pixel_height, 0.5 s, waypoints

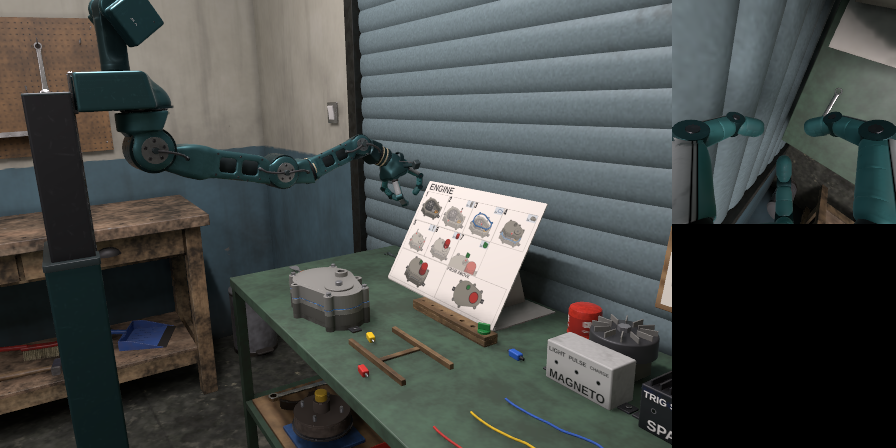R 207 333 1650, 39 90 20, -87 43 -25, 50, tips 0 -33 138, 29 17 138, -29 16 137. Base. Camera 520, -1 24 97, 100 5 0

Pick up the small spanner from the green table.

R407236065500500500501t500500500i500500499m500500500 B500500500
